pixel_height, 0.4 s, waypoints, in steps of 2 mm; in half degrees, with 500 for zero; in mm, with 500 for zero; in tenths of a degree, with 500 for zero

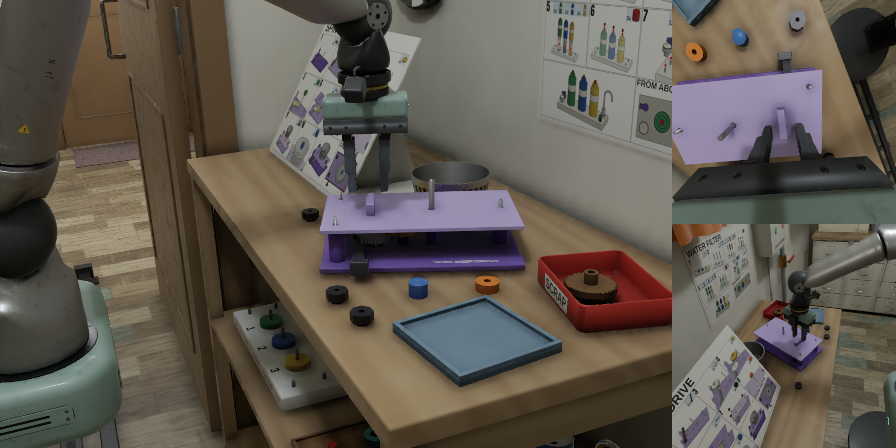R 29 310 975, 0 100 0, -100 0 8, 32. Base. Camera 1214, -2 35 93, 100 5 0

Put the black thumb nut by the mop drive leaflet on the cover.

R340168453500518500508 B500500500
